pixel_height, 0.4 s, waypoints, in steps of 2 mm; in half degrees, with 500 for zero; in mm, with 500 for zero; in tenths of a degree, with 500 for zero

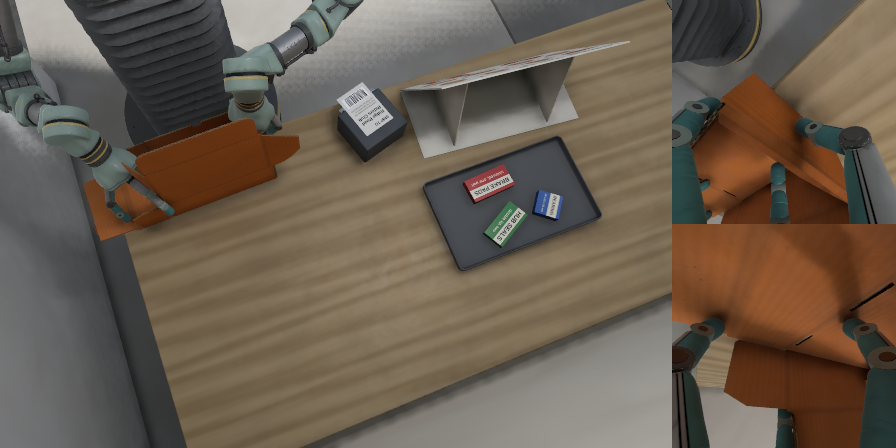R -380 1117 362, 47 81 -34, 84 -29 45, 134, tips 0 -75 146, 64 38 147, -65 39 146. L -158 1102 512, -5 100 -5, 99 5 12, 84, tips 0 23 146, 64 -41 145, -39 -32 147. Base. Camera 1956, 2 96 27, 100 -2 0

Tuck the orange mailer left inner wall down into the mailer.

R155201410499500500504t500497500i508494499m500500500 L255137414506498495482t500500500i493504502m501502500 B500500500
